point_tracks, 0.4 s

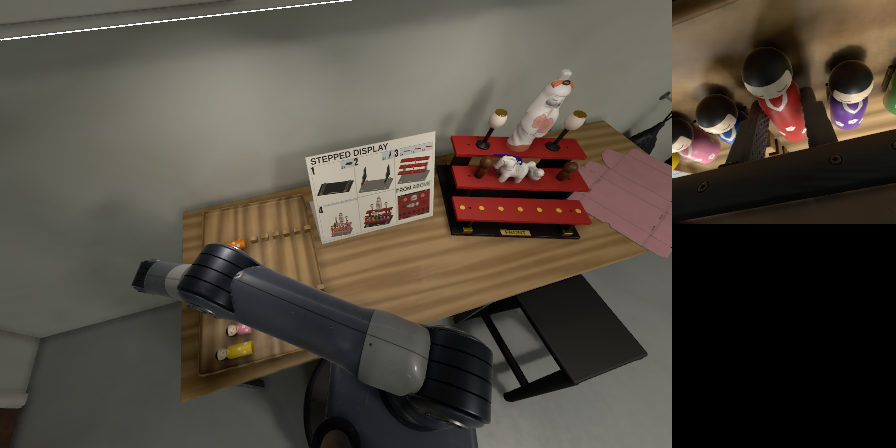R -320 207 814, 48 37 79, -23 -82 53, 31. Base. Head 6 57. Camera 825, 0 -54 -84
0: (192.1, 284.5, 0.719)
1: (228.4, 300.6, 0.800)
2: (228.0, 284.2, 0.827)
base: (0.000, 0.000, 0.000)
head: (0.105, 0.995)

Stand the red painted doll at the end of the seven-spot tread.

0: (188.8, 281.1, 0.701)
1: (226.0, 293.0, 0.790)
2: (225.9, 286.2, 0.801)
